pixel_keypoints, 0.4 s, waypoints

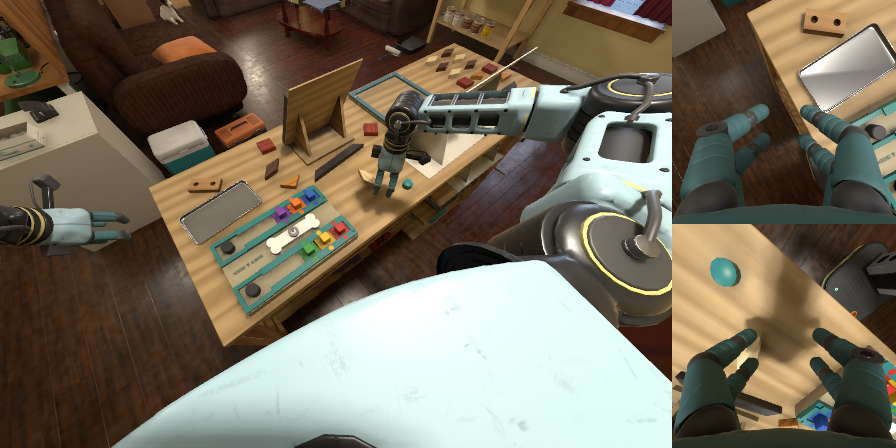R 143 -123 661, 0 49 87, -26 84 -47, 58, tips 19 -36 131, 19 38 131, -19 38 131, -19 -38 131. L -495 14 494, -7 7 100, 99 -15 8, 32, tips 19 24 131, 19 -23 131, -19 -24 131, -19 24 131. Base. Camera 605, 0 -48 -88

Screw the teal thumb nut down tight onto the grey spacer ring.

R566387527555422515557442532t500513500i500487500m500487500r500513500 L210503500291505500262510499t500500500i500500500m500499500r500501500 B500500500
